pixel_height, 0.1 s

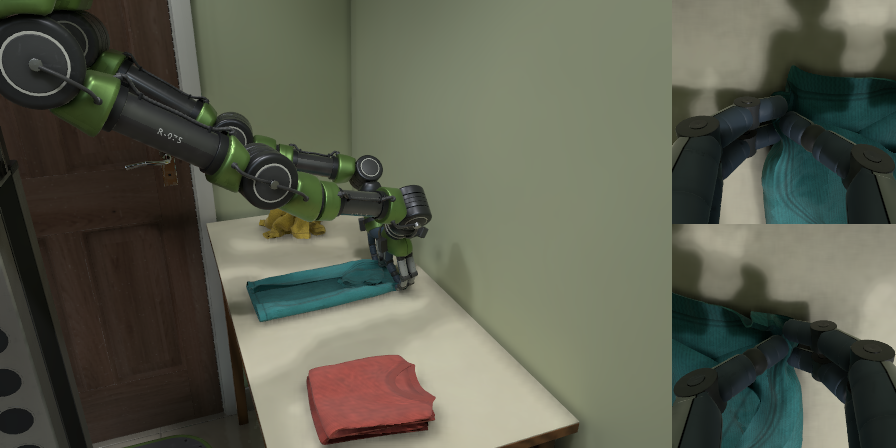R 141 632 1102, 11 99 6, 50 -1 -87, 0, tips 0 -5 141, 12 8 144, -12 8 144. L 104 632 1206, 13 99 2, 13 1 -99, 0, tips 0 5 141, 12 -6 144, -12 -8 144. Base. Camera 649, -1 40 92, 100 2 0

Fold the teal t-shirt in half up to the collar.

R398281016501500500500t500515492i500487494m500486494 L379262015500500500500t500485492i500512494m500513494 B500500500
